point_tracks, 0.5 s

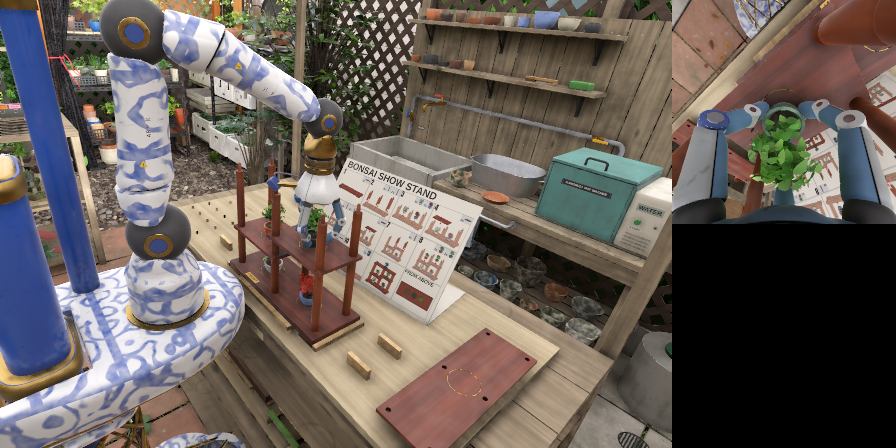R -47 26 861, -9 89 45, 46 -36 81, 38, tips 0 -27 146, 23 13 146, -24 14 145. Base. Camera 640, 8 -89 -46
0: (317.3, 183.2, 0.808)
1: (306.2, 240.5, 0.837)
2: (320.0, 230.1, 0.885)
3: (0.000, -0.027, 0.146)
4: (0.023, 0.013, 0.146)
5: (-0.024, 0.014, 0.145)
base: (0.000, 0.000, 0.000)

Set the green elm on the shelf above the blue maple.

0: (317.3, 182.6, 0.807)
1: (304.9, 241.0, 0.833)
2: (321.1, 228.8, 0.888)
3: (0.000, -0.035, 0.146)
4: (0.030, 0.017, 0.146)
5: (-0.031, 0.017, 0.146)
